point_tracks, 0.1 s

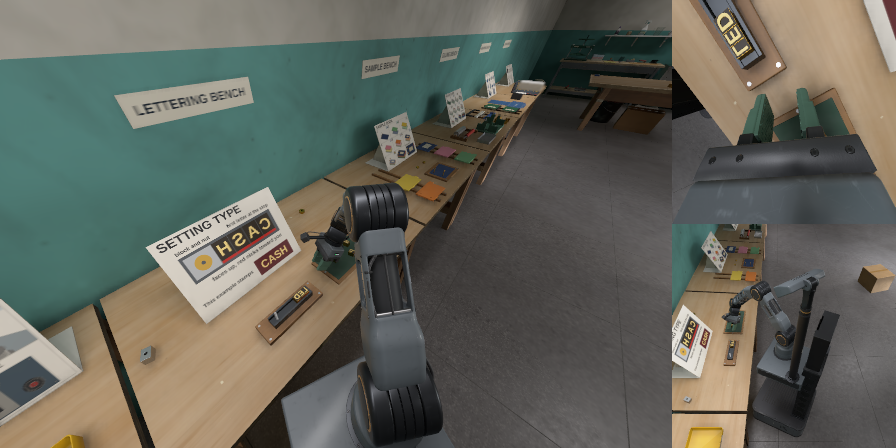R -57 140 804, -44 80 40, -46 -58 67, 31. Base. Camera 731, 0 -75 -66
0: (333.7, 236.0, 0.757)
1: (322.0, 267.2, 0.787)
2: (316.1, 257.2, 0.822)
base: (0.000, 0.000, 0.000)

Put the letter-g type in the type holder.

0: (344.3, 229.6, 0.782)
1: (330.8, 258.8, 0.817)
2: (326.4, 248.9, 0.854)
base: (0.000, 0.000, -0.001)
